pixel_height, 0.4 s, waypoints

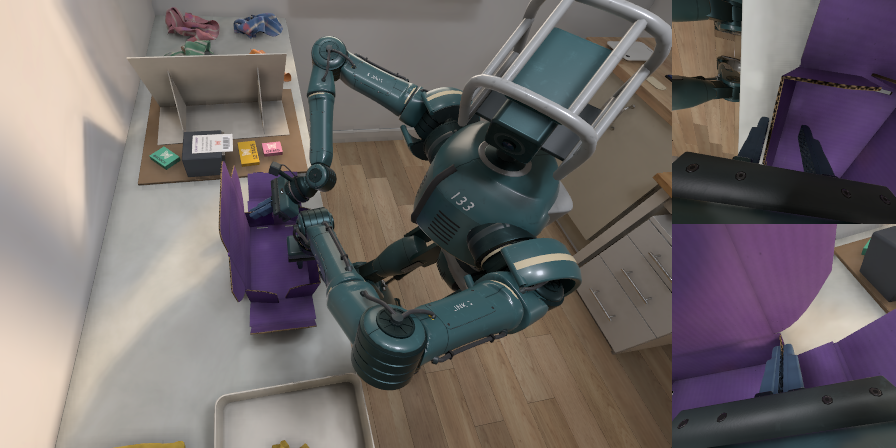R -139 749 554, -80 59 -14, -17 0 99, 2. L 12 767 424, -1 99 14, -99 1 -16, 40. Base. Camera 815, 8 81 58, 99 -10 0

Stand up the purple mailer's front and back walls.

R254214059501500499498 L309255081500500500500 B500500500
